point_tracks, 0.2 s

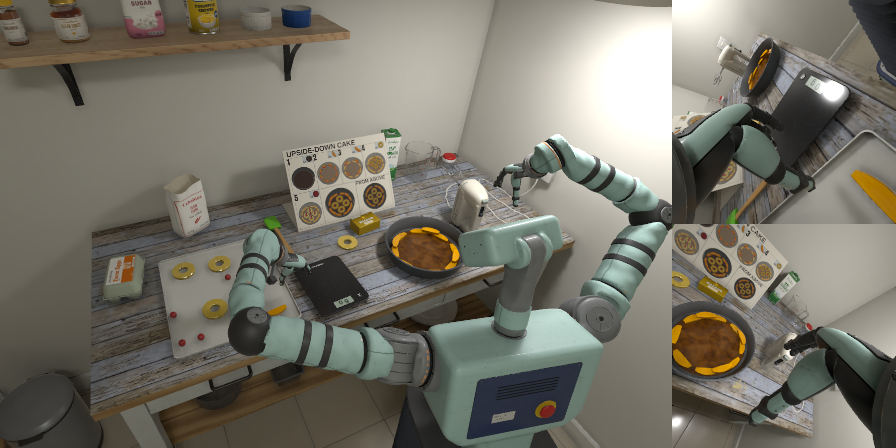R 480 -86 1135, -4 78 62, -19 -61 77, 81, tips 13 -10 103, 18 89 104, 3 90 105. L -120 159 1183, -11 68 72, -89 26 -38, 49, tips 13 2 104, 13 -81 105, 6 -37 62. Base. Camera 964, 4 -78 -62
0: (518.8, 154.5, 1.060)
1: (514.7, 202.6, 1.096)
2: (496.2, 182.8, 1.173)
3: (0.013, -0.010, 0.103)
4: (0.018, 0.089, 0.104)
5: (0.003, 0.090, 0.105)
10: (296.0, 251.5, 1.096)
11: (283.4, 280.8, 1.170)
12: (305.1, 273.6, 1.196)
13: (0.013, 0.002, 0.104)
14: (0.013, -0.081, 0.105)
15: (0.006, -0.037, 0.062)
base: (0.000, 0.000, 0.000)

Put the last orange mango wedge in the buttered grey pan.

0: (516.0, 154.4, 1.056)
1: (512.3, 202.6, 1.092)
2: (493.9, 182.7, 1.169)
10: (293.0, 252.9, 1.095)
11: (280.9, 282.1, 1.169)
12: (302.7, 274.8, 1.195)
14: (0.013, -0.082, 0.105)
base: (-0.006, 0.023, 0.063)
